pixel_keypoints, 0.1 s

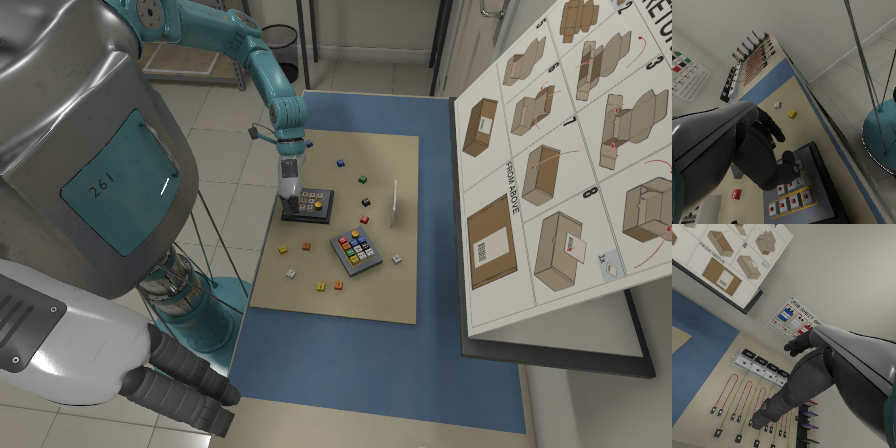R -132 107 281, 3 56 83, 95 25 -20, 96, tips 15 -12 123, 21 106 124, 4 106 125. L -105 -42 957, 3 56 83, -7 -83 56, 9, tips 18 -30 107, 18 -64 108, 6 -44 74. Base. Camera 818, -3 -56 -83

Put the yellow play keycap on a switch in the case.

R204629501 L442455462448494468452512464t499501500i500499500m500500500 B500500500
